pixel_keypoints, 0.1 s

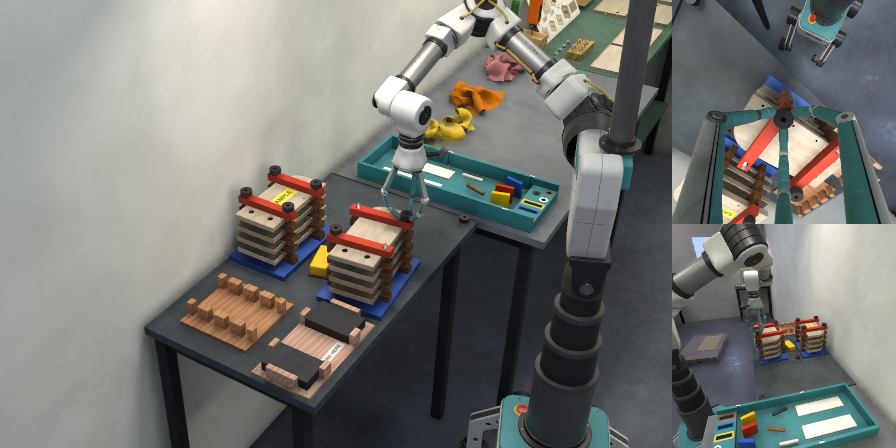R 177 -24 2209, 0 82 57, -35 53 -77, 26, tips 0 -20 198, 16 9 198, -17 9 199. Base. Camera 1437, 0 -82 -57

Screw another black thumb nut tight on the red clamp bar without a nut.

R571423500572480497567489502t500514496i481491492m518489493 B500500500
